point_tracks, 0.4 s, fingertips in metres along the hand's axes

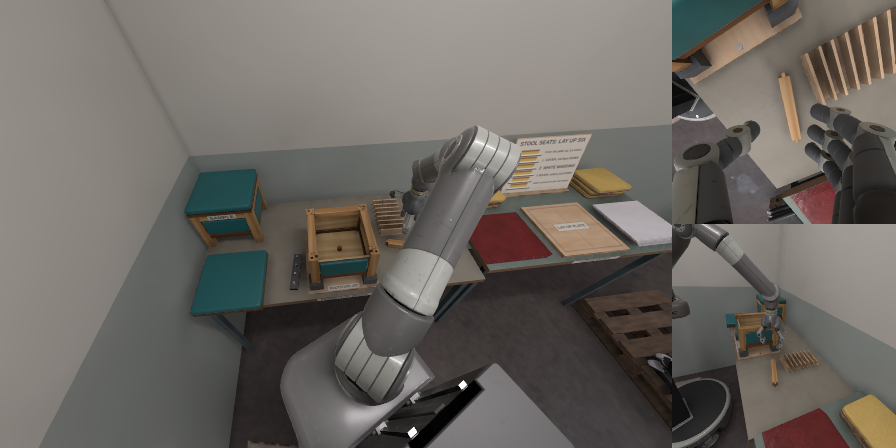R 313 -9 1019, 2 63 78, 40 -72 57, 63, tips 0 -44 175, 30 42 177, 0 42 178, -30 42 178. Base. Head -32 49. Camera 970, 0 -66 -75
0: (413.5, 201.8, 0.925)
1: (404.6, 228.0, 0.995)
2: (408.9, 214.4, 1.043)
3 thumb: (0.000, -0.044, 0.175)
4 index: (0.030, 0.042, 0.177)
5 middle: (0.000, 0.042, 0.178)
6 ring: (-0.030, 0.042, 0.178)
base: (0.000, 0.000, 0.000)
head: (-0.550, 0.855)

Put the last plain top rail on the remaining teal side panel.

0: (417.7, 214.6, 1.003)
1: (411.3, 239.1, 1.067)
2: (410.6, 225.2, 1.121)
3 thumb: (0.000, -0.045, 0.175)
5 middle: (0.000, 0.042, 0.177)
6 ring: (-0.030, 0.043, 0.178)
head: (-0.547, 0.855)
